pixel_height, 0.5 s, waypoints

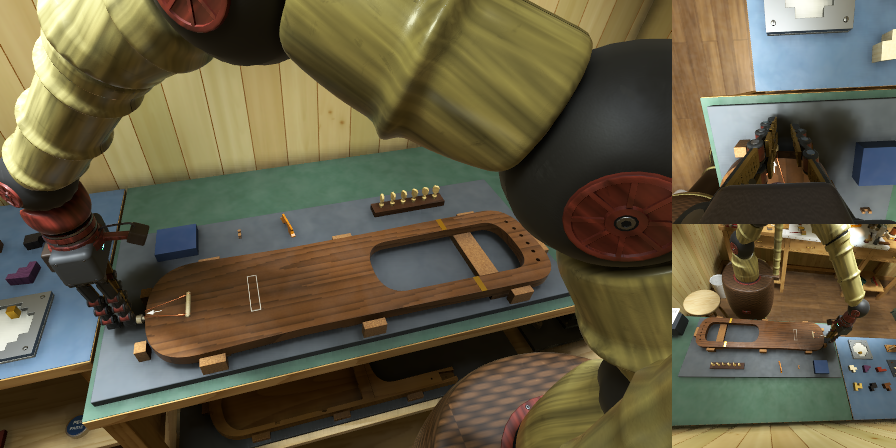R -360 568 394, -1 100 1, -25 -1 97, 22. Camera 622, 0 68 73, 100 0 0

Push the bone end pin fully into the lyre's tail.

R123309053500500500500
